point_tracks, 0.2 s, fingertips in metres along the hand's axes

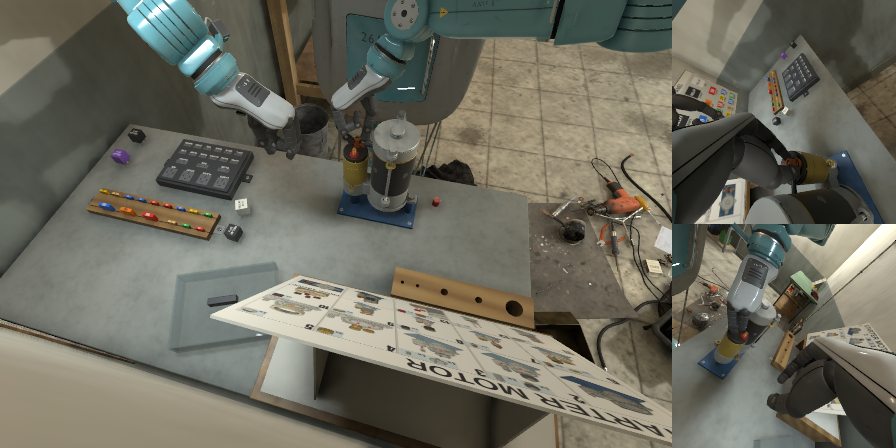R -94 -124 555, 4 52 86, 93 29 -22, 10, tips 15 29 124, 16 64 125, 6 44 74. L 43 -171 648, 17 67 73, 98 -18 -7, 2, tips 17 -35 124, 16 -61 124, 6 -43 67. Base. Camera 668, -4 -52 -85
0: (263.4, 87.2, 0.452)
1: (271.3, 147.0, 0.558)
2: (287.1, 151.4, 0.552)
3 thumb: (0.015, 0.029, 0.124)
4 index: (0.016, 0.064, 0.125)
5 middle: (0.006, 0.044, 0.074)
10: (348.2, 75.4, 0.561)
11: (362.3, 134.8, 0.648)
12: (351.4, 137.0, 0.649)
13 thumb: (0.017, -0.035, 0.124)
14 index: (0.016, -0.061, 0.124)
15 middle: (0.006, -0.043, 0.067)
base: (0.000, 0.000, 0.000)

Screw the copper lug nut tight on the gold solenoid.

0: (263.3, 87.1, 0.452)
1: (271.1, 147.0, 0.558)
2: (287.1, 151.3, 0.552)
3 thumb: (0.015, 0.030, 0.125)
4 index: (0.015, 0.064, 0.125)
10: (347.4, 75.9, 0.563)
11: (361.4, 134.0, 0.652)
12: (351.4, 138.6, 0.647)
13 thumb: (0.016, -0.035, 0.124)
14 index: (0.016, -0.062, 0.124)
